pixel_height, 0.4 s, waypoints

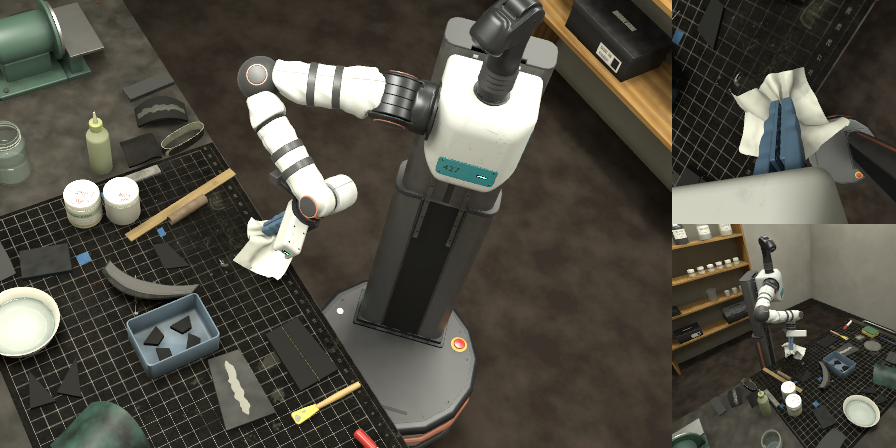R 49 1529 1092, -58 80 13, 23 0 97, 2. Camera 1588, 10 80 59, 99 -12 0

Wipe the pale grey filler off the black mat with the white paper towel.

R269223070500500500498
